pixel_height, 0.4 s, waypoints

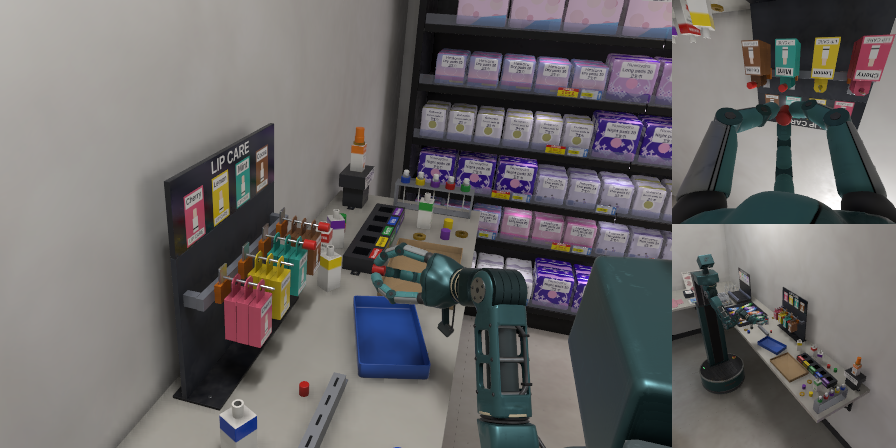R 107 477 868, -82 16 55, -55 -48 -68, 14, tips 0 -15 152, 14 8 152, -13 8 152. Base. Camera 708, 2 41 91, 100 -5 0

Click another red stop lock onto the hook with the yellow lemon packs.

R382270230500500500486t500506497i490495495m509495495 B461500500
